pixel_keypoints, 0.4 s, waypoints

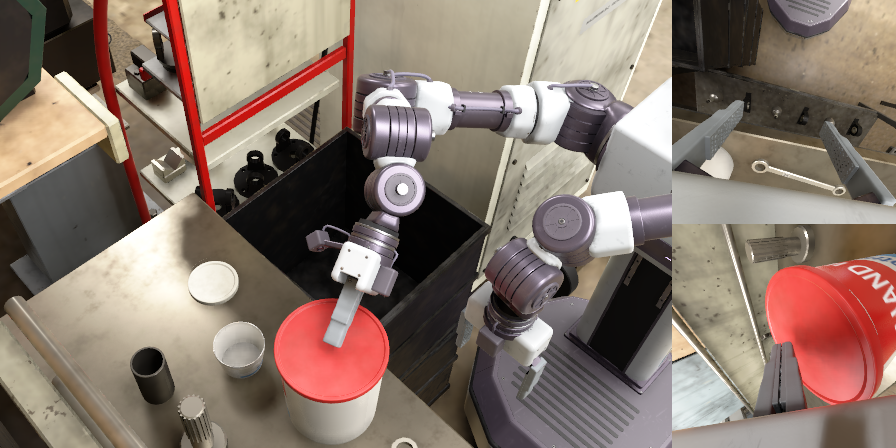R -8 165 1023, -38 92 -5, 23 15 96, 0. L 230 203 1133, 0 61 79, 69 57 -44, 104. Camera 1093, 1 -61 -79

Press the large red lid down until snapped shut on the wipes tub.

R526573515491697513494697517 L670642500689748500623665500
